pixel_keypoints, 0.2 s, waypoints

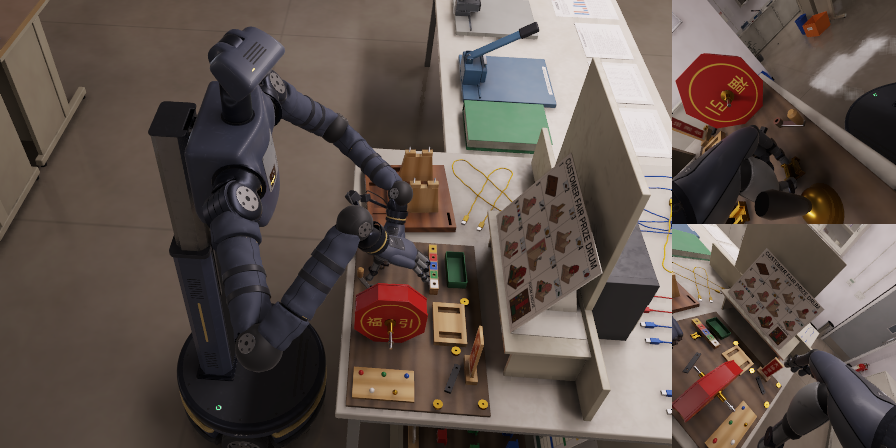R 133 109 1454, -2 69 73, 98 -13 14, 96, tips 15 -12 123, 21 106 124, 4 106 125, -13 107 122, -28 104 102. L 145 115 1975, -2 69 72, 25 -70 67, 9, tips 15 -30 124, 16 -63 125, 7 -44 68, -10 -40 60, -21 -40 54. Base. Camera 1535, 2 -69 -73

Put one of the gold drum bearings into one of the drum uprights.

R563517500t500500500i500500500r500500500 L549514498547550497545557500t501487496i502512496m500500498r500499498l500499499
